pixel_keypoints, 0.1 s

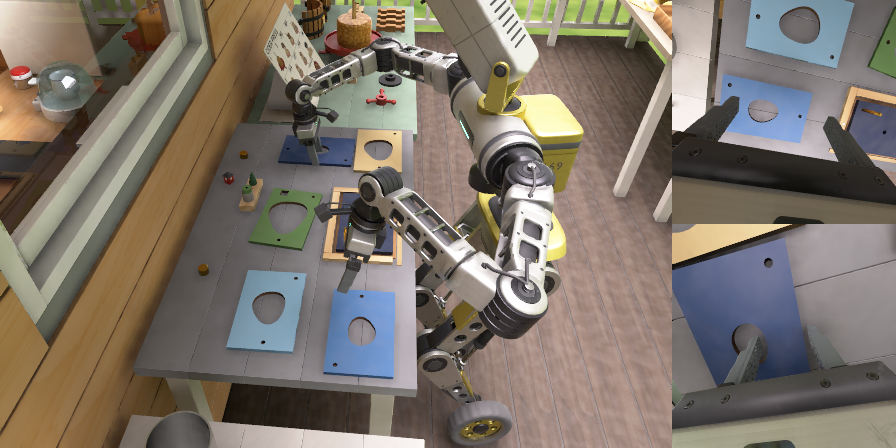R -57 -208 1621, 21 74 64, -12 67 -74, 59. L 21 80 1074, -27 69 67, 11 -67 73, 110. Base. Camera 956, -2 -74 -67

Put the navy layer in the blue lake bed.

R470346502 B500500500
